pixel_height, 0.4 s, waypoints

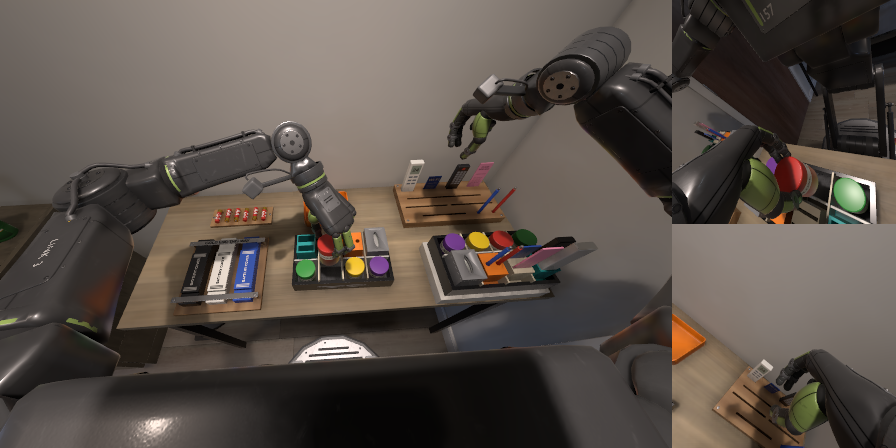R 280 321 426, 0 100 0, -16 0 99, 28, tips 15 26 124, 24 68 126, 7 68 126, -10 40 66, -22 40 60. L -15 436 244, 0 100 -6, -72 4 69, 43, tips 15 -14 124, 24 -72 125, 7 -72 125, -10 -43 56, -22 -42 51. Base. Head -3 56. Camera 621, 0 83 56, 100 0 0

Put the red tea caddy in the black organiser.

R459146300500500500499t500500500r500500500l500499499 L332253151506509502485t502481497i499509498m500508497r500500500l500500500 B500500500 E500500
